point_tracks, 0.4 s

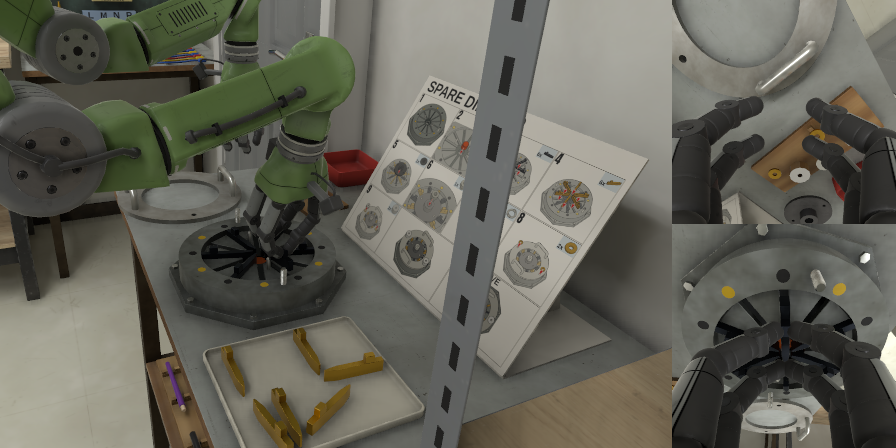R -82 21 819, -24 75 62, -75 26 -61, 2, tips 19 -7 146, 18 11 146, -18 5 145, -18 -5 145. L -176 -157 1107, -6 89 44, 23 -42 88, 34, tips 18 25 147, 18 -25 147, -18 -25 147, -18 25 147. Base. Camera 472, 6 -89 -44
0: (293.7, 168.6, 0.745)
1: (282.6, 235.9, 0.825)
2: (270.0, 240.1, 0.812)
3: (0.019, -0.007, 0.146)
4: (0.018, 0.011, 0.146)
5: (-0.018, 0.005, 0.145)
6: (-0.018, -0.005, 0.145)
10: (240.8, 75.6, 1.053)
11: (246.7, 135.6, 1.130)
12: (236.1, 144.1, 1.083)
13: (0.018, 0.025, 0.147)
14: (0.018, -0.025, 0.147)
15: (-0.018, -0.025, 0.147)
16: (-0.018, 0.025, 0.147)
base: (0.000, 0.000, 0.000)

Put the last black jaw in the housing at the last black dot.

0: (293.7, 175.6, 0.752)
1: (282.5, 242.9, 0.830)
2: (271.0, 246.9, 0.818)
3: (0.019, 0.015, 0.134)
4: (0.018, -0.021, 0.127)
5: (-0.018, -0.023, 0.127)
6: (-0.018, 0.024, 0.127)
10: (240.8, 75.6, 1.053)
11: (246.6, 135.6, 1.130)
12: (236.1, 144.1, 1.083)
15: (-0.018, -0.026, 0.146)
16: (-0.018, 0.025, 0.146)
